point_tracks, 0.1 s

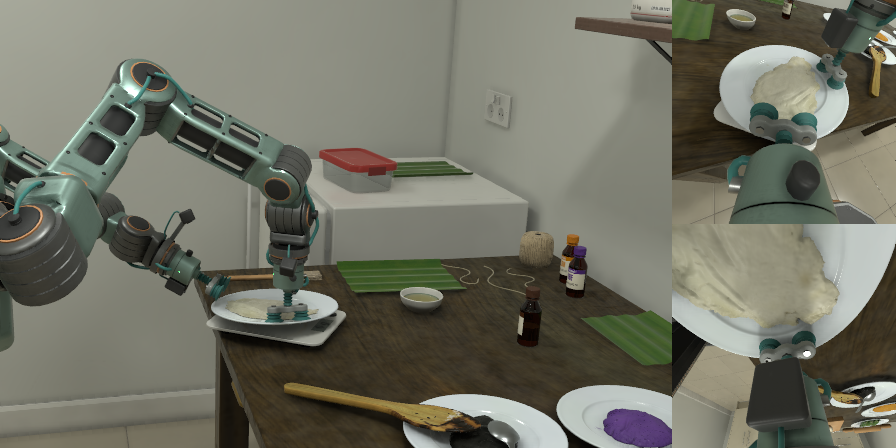R -84 164 1567, -4 97 26, 96 -4 29, 0. L -205 119 1659, 88 48 0, -15 27 -95, 40. Camera 641, 4 -96 -27
0: (288.0, 251.3, 1.536)
1: (280.7, 318.4, 1.564)
2: (292.0, 317.6, 1.570)
10: (164.7, 256.5, 1.658)
11: (218.0, 294.0, 1.630)
12: (226.7, 282.9, 1.687)

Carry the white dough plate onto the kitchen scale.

0: (283.6, 254.5, 1.547)
1: (275.2, 320.6, 1.577)
2: (286.4, 319.8, 1.583)
10: (160.0, 261.1, 1.672)
11: (212.7, 298.4, 1.644)
12: (221.5, 287.3, 1.701)
